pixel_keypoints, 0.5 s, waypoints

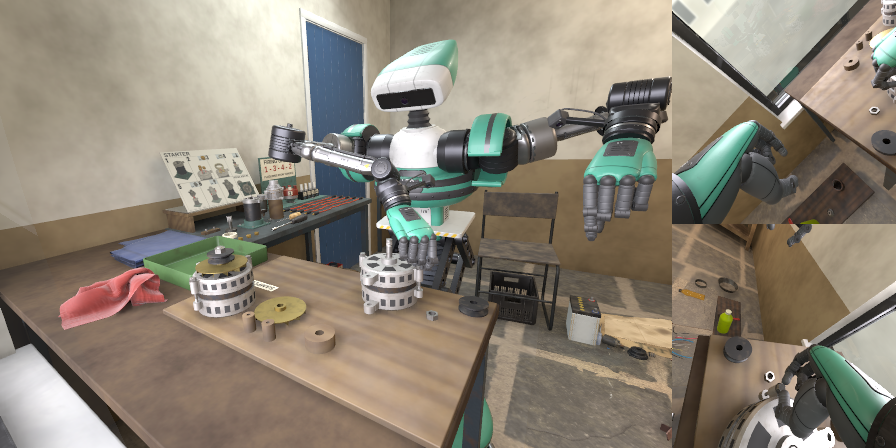R 174 95 670, 6 96 26, 35 22 -91, 1, tips 15 34 107, 19 56 108, 7 45 63, -10 43 56, -22 42 51. L 403 6 495, 5 97 25, 72 -21 66, 19, tips 15 -23 124, 15 -71 125, 6 -44 74, -10 -40 66, -21 -39 60. Base. Camera 371, -5 -97 -25

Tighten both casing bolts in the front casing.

R582484503581564499583569507t509522486i504482487m500500501r500500500l500500500 L769386500760499503754509497t500500500i500500500m500500500r500500499l500500500 B500500500
